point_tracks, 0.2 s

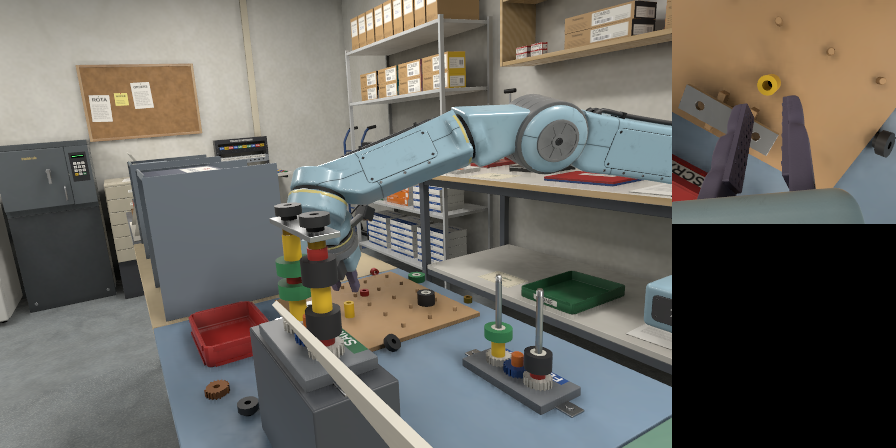R 26 102 762, 27 73 62, 91 2 -41, 24. Camera 344, -8 -97 -22
0: (331.4, 232.4, 0.687)
1: (338.8, 282.3, 0.771)
2: (362.5, 284.1, 0.753)

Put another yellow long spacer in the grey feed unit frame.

0: (331.5, 232.2, 0.687)
1: (338.6, 282.1, 0.770)
2: (362.4, 284.0, 0.753)
